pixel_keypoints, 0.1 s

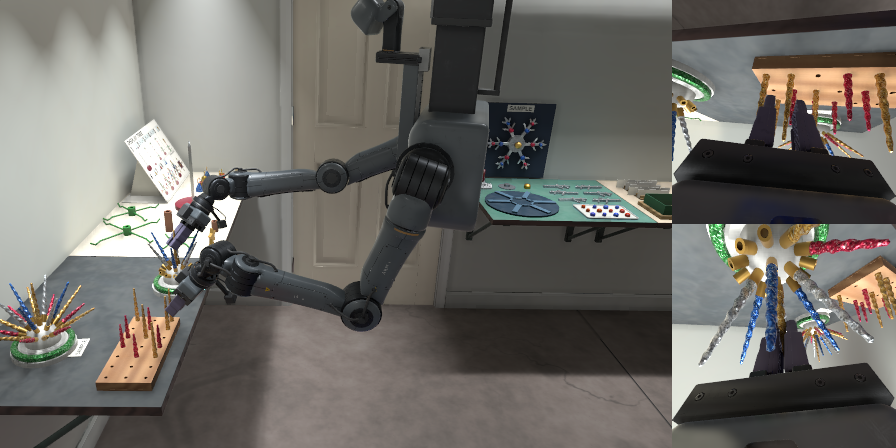R -476 58 1605, -57 81 -17, 66 31 -69, 9. L -407 210 1388, -62 63 46, -29 37 -89, 23. Base. Camera 1594, 3 -92 -39

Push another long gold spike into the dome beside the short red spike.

R363480500337528499340532503 L355586506328636504337623504 B500500500
